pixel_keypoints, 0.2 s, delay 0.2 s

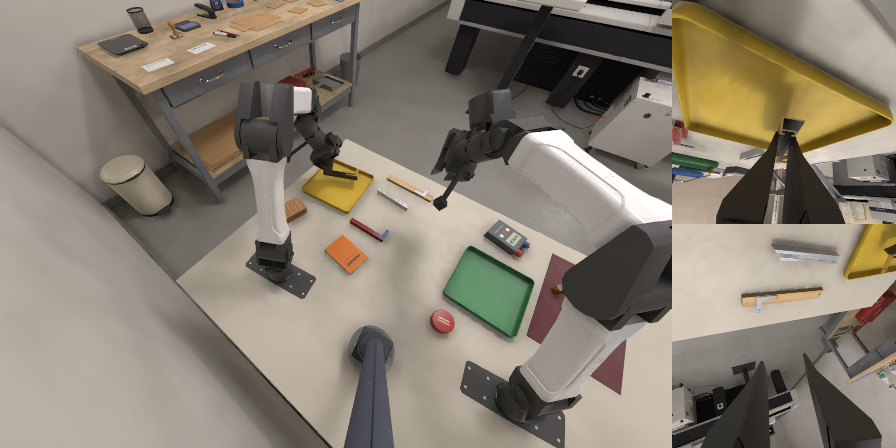R 280 -131 652, -2 -11 99, -93 -36 -6, 38. L -25 -184 829, 57 56 60, 23 -81 53, 12. Camera 633, 0 -56 -83

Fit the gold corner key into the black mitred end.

R626418500612432500593420500 L469390524492425517491432523
